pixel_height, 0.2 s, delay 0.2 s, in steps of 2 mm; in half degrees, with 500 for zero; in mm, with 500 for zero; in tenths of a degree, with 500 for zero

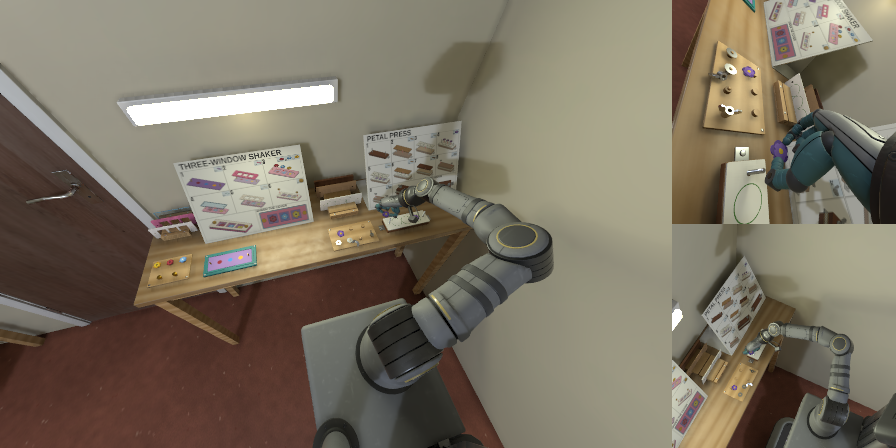R 191 654 558, 5 99 14, -88 -2 47, 12, tips 14 21 90, 14 55 92, 5 37 57. Base. Camera 1543, 0 79 62, 100 0 0

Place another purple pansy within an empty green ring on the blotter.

R404213437491503506497t500501499i500496499m500500500 B500500500
